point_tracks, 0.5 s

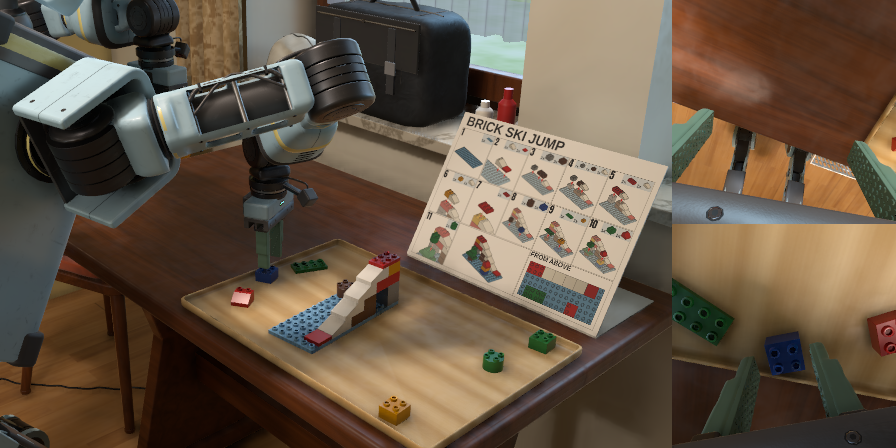R -119 57 1526, -1 92 39, -35 37 -86, 42. L -328 -179 1582, -2 92 39, 80 25 -55, 110. Base. Camera 711, 2 -92 -39
0: (268.1, 192.6, 1.479)
1: (276.3, 247.9, 1.553)
2: (261.9, 261.6, 1.500)
10: (155.4, 63.9, 1.535)
11: (183.9, 134.2, 1.546)
12: (136.4, 121.1, 1.618)
base: (0.000, 0.000, 0.000)

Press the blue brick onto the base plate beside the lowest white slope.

0: (267.0, 197.3, 1.484)
1: (275.8, 252.1, 1.558)
2: (260.5, 265.8, 1.505)
10: (155.3, 64.0, 1.535)
11: (183.9, 134.3, 1.546)
12: (136.4, 121.2, 1.618)
